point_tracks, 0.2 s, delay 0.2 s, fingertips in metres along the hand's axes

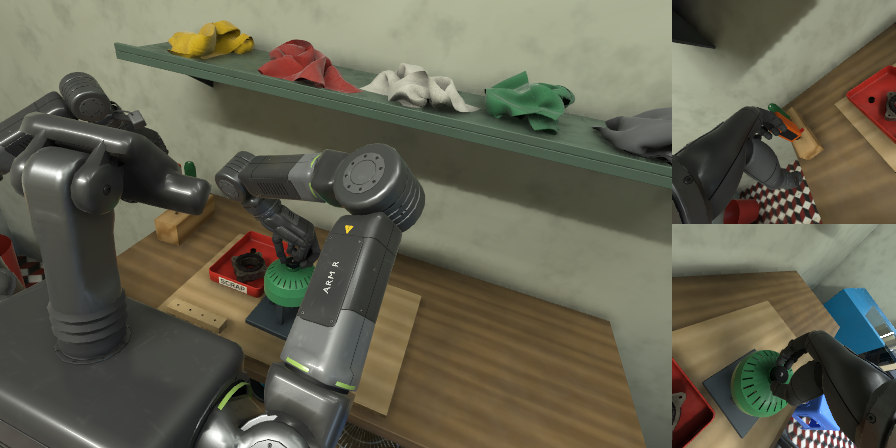R -90 76 821, -11 82 56, 99 9 6, 26, tips 16 25 124, 24 65 125, 6 67 125, -10 42 56, -22 42 51. L -448 -128 918, -11 82 56, -36 49 -79, 69, tips 15 -5 124, 21 -89 125, 5 -89 125, -12 -89 122, -27 -91 109. Base. Camera 711, 11 -82 -56
0: (296.3, 211.3, 0.754)
1: (282.4, 257.4, 0.820)
2: (303.9, 259.3, 0.822)
3 thumb: (0.016, 0.025, 0.124)
4 index: (0.024, 0.065, 0.125)
5 middle: (0.006, 0.067, 0.125)
6 ring: (-0.010, 0.042, 0.056)
7 little: (-0.022, 0.042, 0.051)
10: (139.5, 120.9, 0.851)
11: (133.5, 176.8, 0.882)
12: (161.5, 162.8, 0.953)
13 thumb: (0.015, -0.005, 0.124)
14 index: (0.021, -0.089, 0.125)
15 middle: (0.005, -0.089, 0.125)
16 ring: (-0.012, -0.089, 0.122)
17 little: (-0.027, -0.091, 0.109)
base: (0.000, 0.000, 0.000)

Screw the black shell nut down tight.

0: (295.5, 211.2, 0.752)
1: (285.2, 263.3, 0.803)
2: (299.7, 253.3, 0.836)
3 thumb: (0.015, 0.026, 0.123)
4 index: (0.023, 0.066, 0.125)
6 ring: (-0.011, 0.043, 0.056)
7 little: (-0.021, 0.042, 0.051)
10: (139.2, 120.8, 0.850)
11: (133.1, 176.8, 0.881)
12: (161.3, 162.7, 0.953)
13 thumb: (0.014, -0.004, 0.124)
16 ring: (-0.012, -0.090, 0.122)
17 little: (-0.028, -0.091, 0.109)
